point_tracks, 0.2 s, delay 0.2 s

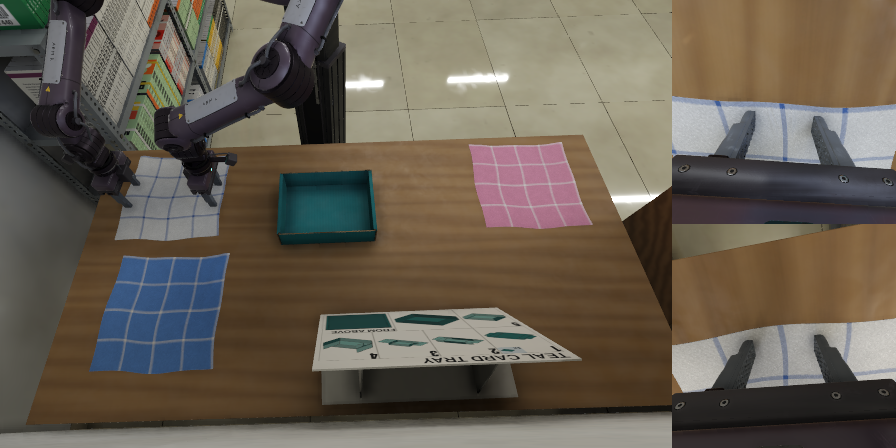R -581 -88 1030, 2 47 88, 5 -88 47, 63. L -342 -89 1027, 2 47 88, -5 88 -47, 60. Base. Camera 871, -2 -47 -88
0: (105.5, 166.3, 0.924)
1: (125.3, 204.6, 1.010)
2: (134.4, 179.9, 1.049)
10: (199.1, 165.6, 0.921)
11: (211.0, 203.6, 1.008)
12: (216.8, 179.7, 1.046)
base: (0.000, 0.000, 0.000)

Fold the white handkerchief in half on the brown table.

0: (105.5, 166.8, 0.925)
1: (125.7, 203.9, 1.013)
2: (134.1, 181.3, 1.048)
10: (199.6, 165.9, 0.923)
11: (211.8, 203.1, 1.011)
12: (217.1, 180.7, 1.046)
